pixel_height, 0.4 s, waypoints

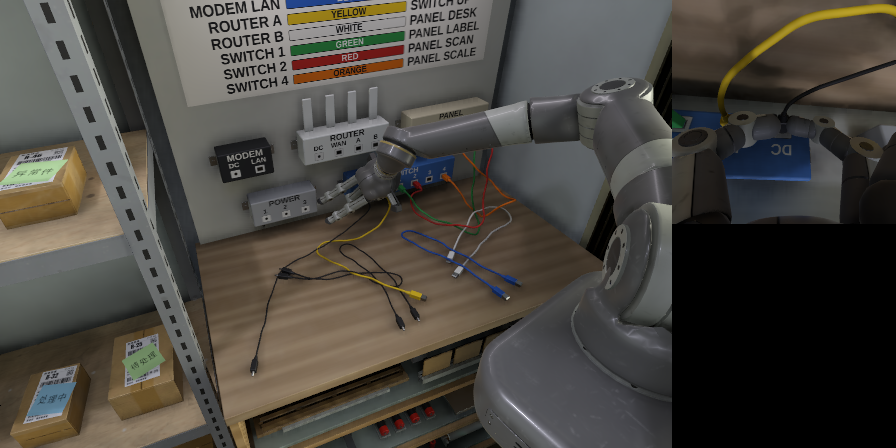R 59 638 980, -24 83 51, -91 0 -42, 5, tips 0 -16 157, 30 127 155, 0 13 160, -30 126 156. Base. Camera 711, -2 59 81, 100 4 0

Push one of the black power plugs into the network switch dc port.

R364198076502500501495t500517489i500500500m500471478r500501499 B500500500
